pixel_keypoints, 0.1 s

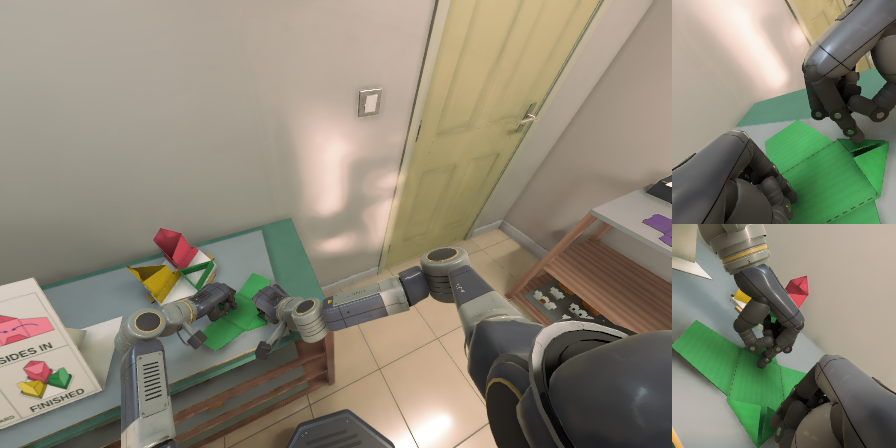R -208 255 660, -31 58 76, -72 -66 21, 0, tips 21 44 81, 18 44 123, 6 44 74, -10 40 66, -22 39 59. L -304 244 681, 16 55 82, -38 80 -47, 0, tips 21 -44 80, 18 -46 124, 6 -43 75, -10 -40 66, -22 -39 59. Base. Camera 674, 0 -72 -70

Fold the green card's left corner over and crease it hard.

R433610504430634503426627503t500500500i500501500m500500500r500500501l500500500 L374604506396627504400617505t500499500i495494501m500500500r500500500l500500500 B500500500
